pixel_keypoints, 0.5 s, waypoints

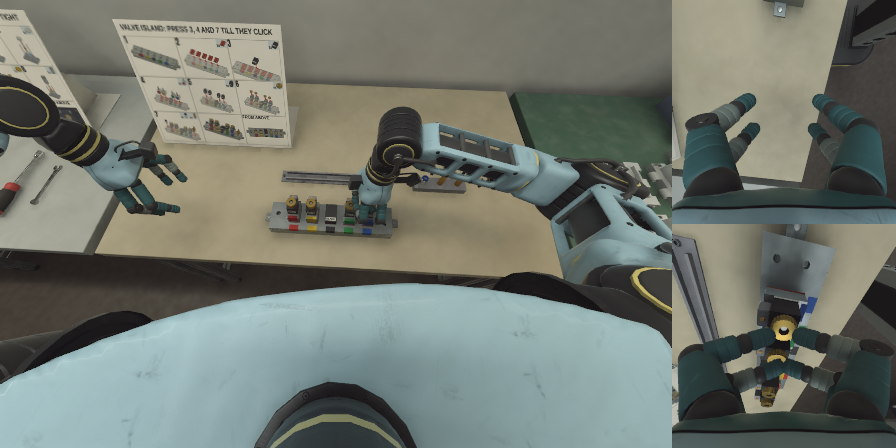R 62 -39 539, -15 41 90, 13 91 -39, 13, tips 19 -15 108, 19 15 108, -19 5 108, -19 -7 108. L -351 -64 472, 21 37 90, 7 92 -39, 58, tips 19 37 131, 19 -37 131, -19 -36 131, -19 37 131. Base. Camera 574, 0 -40 -92

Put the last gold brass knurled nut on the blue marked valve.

R542430508527462509524471520t500503499i500495498m500496497r500503498 L269399501330480498339428503t500500500i500500500m500500500r500500500 B500500500
